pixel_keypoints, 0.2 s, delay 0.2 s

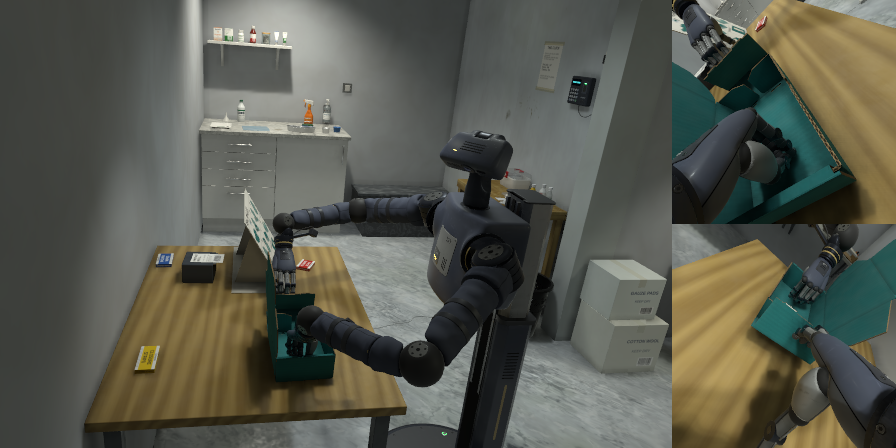R -158 217 1685, -7 94 33, 17 34 -93, 96, tips 15 -35 108, 21 127 109, 4 129 109, -12 129 106, -29 121 89. L -83 383 1423, -9 93 35, 19 36 -91, 0, tips 12 -43 121, 23 -47 125, 3 -49 124, -13 -51 122, -28 -53 109. Base. Camera 861, 8 -94 -34

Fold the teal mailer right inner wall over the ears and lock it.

R452548487449596473454609468t500514511i500479515m500478515r500479515l502478517 L472653501471712501470705501t500500500i501496501m499496502l500500500 B500500500
